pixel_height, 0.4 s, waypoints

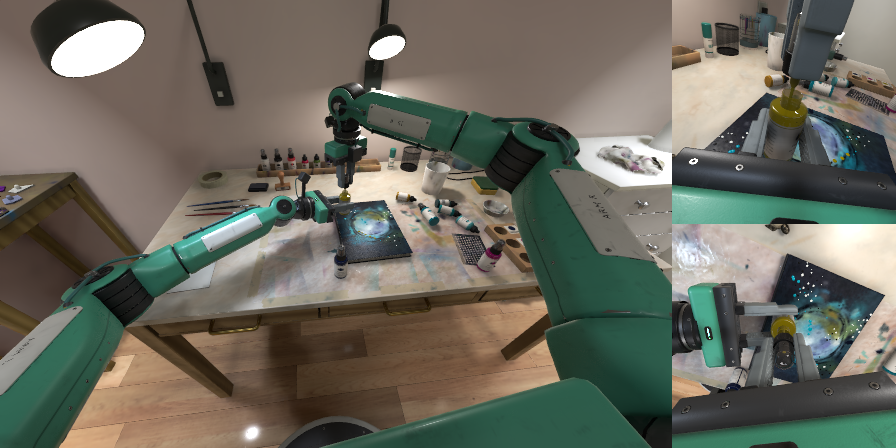R 27 336 574, 0 100 0, 77 0 63, 22. L 34 412 575, 88 17 45, 46 -2 -89, 32. Base. Camera 500, 0 66 75, 100 0 0

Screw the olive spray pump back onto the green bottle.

R344186146500500500478 L346201089500500500490 B500500500
